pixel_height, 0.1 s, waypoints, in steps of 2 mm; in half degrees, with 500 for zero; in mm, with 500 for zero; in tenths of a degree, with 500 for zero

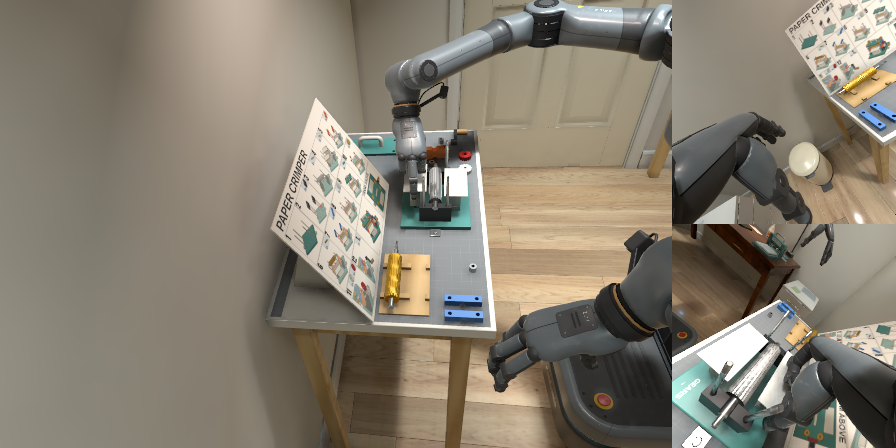R 93 727 896, 1 100 3, -5 3 -100, 54, tips 16 4 125, 24 35 73, 6 114 124, -12 33 68. L 195 611 332, 0 100 0, 100 0 -8, 96, tips 17 13 122, 29 -106 123, 6 -107 125, -18 -107 121. Base. Camera 1609, -9 69 72, 99 14 0

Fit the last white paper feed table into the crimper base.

R416176437500501500486t499511501i500500500m500488503r500499501 L542360499500501500500 B500500500
